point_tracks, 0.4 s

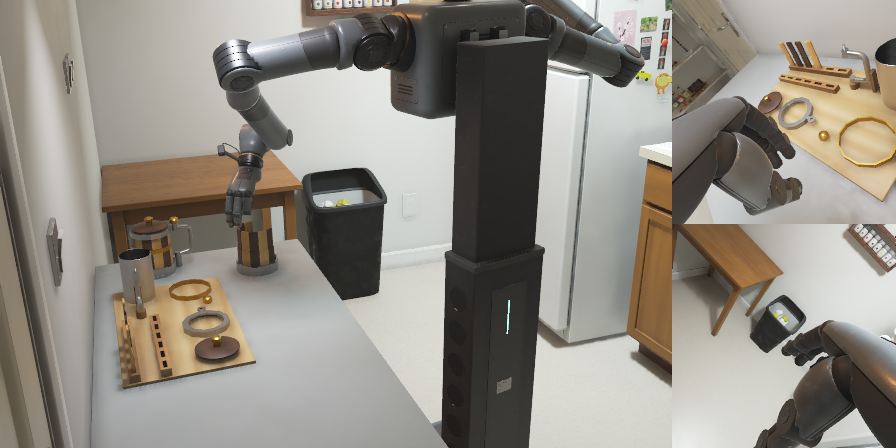R 537 -528 2165, 3 94 34, -49 -28 82, 96, tips 17 -13 122, 29 106 123, 6 107 125, -18 107 121. L -253 -11 1818, -7 95 31, 11 -30 95, 21, tips 17 -28 123, 25 -66 125, 6 -65 124, -13 -40 66. Base. Camera 1603, -3 -94 -34
0: (514.7, 7.2, 2.125)
1: (526.1, 50.2, 2.118)
2: (499.5, 47.0, 2.213)
3: (0.017, -0.013, 0.122)
4: (0.029, 0.106, 0.123)
5: (0.006, 0.107, 0.125)
6: (-0.018, 0.107, 0.121)
10: (237.0, 172.7, 1.782)
11: (237.5, 216.3, 1.838)
12: (233.6, 220.9, 1.799)
13: (0.017, -0.028, 0.123)
14: (0.025, -0.066, 0.125)
15: (0.006, -0.065, 0.124)
16: (-0.013, -0.040, 0.066)
base: (0.000, 0.000, 0.000)

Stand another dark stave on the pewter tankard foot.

0: (514.9, 7.2, 2.124)
1: (526.3, 50.1, 2.117)
2: (499.6, 47.0, 2.213)
10: (229.4, 186.0, 1.678)
11: (230.6, 230.1, 1.741)
12: (219.8, 234.7, 1.708)
16: (-0.013, -0.040, 0.067)
